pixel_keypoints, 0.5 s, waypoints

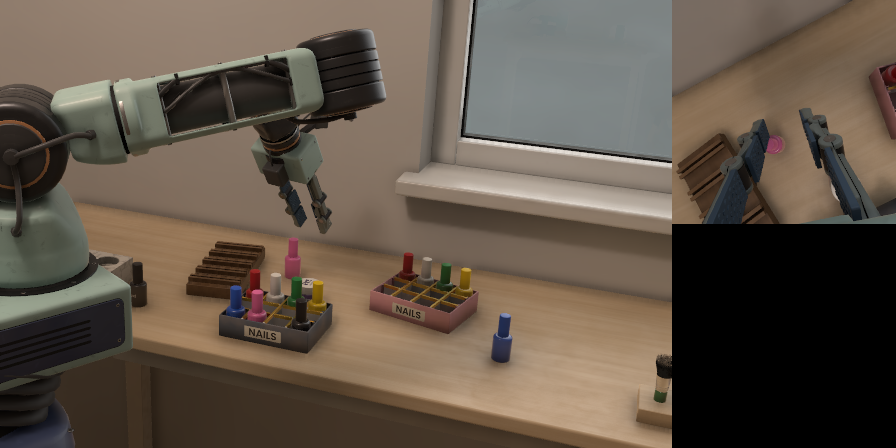R -44 -11 1546, 23 67 71, 84 23 -49, 40. Camera 637, 4 -94 -34

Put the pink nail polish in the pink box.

R439412505444479505472491505
